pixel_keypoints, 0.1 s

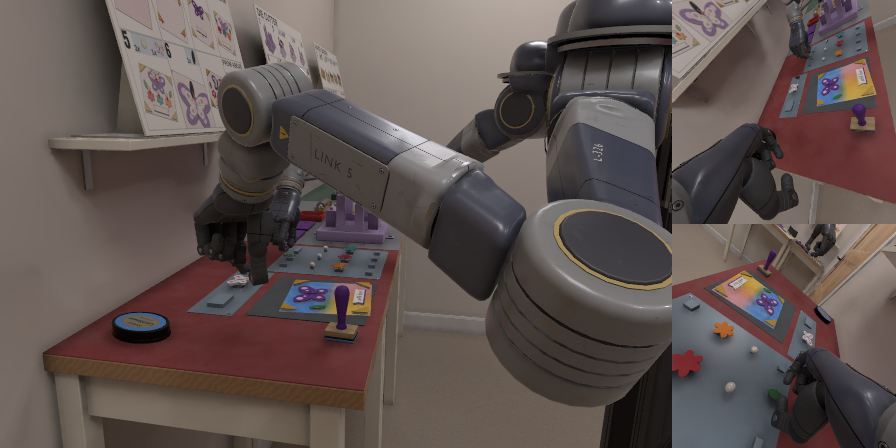R -111 62 1105, -2 98 21, -24 20 -95, 7, tips 17 31 106, 18 63 108, 6 43 74, -10 40 66, -21 39 59. L -107 69 588, -1 98 22, 49 19 -85, 12, tips 18 -28 107, 17 -67 108, 6 -43 74, -10 -40 66, -22 -39 59. Base. Camera 1144, 1 -98 -22

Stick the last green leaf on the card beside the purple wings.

R450463501454539504449544498t500500500i500499500m500500500r500500500l500500500 L409437500417591497406577504t500500500i500500500m500500500r500500500l500500500 B500500500
